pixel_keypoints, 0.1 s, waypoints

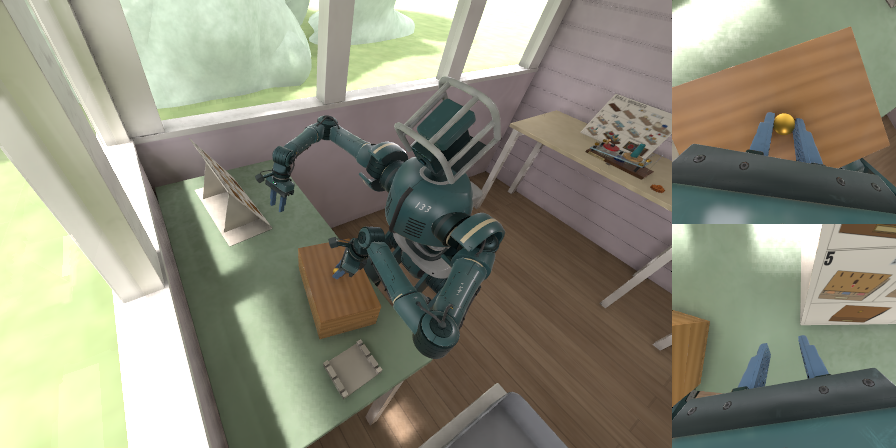R -230 -72 1184, -21 80 57, -74 -51 44, 40. L 7 156 1001, -45 56 69, 26 -66 70, 27. Base. Camera 949, 8 -71 -70

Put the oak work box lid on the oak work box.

R444431500446477500436466500 L519542501503560504499579497 B500500500
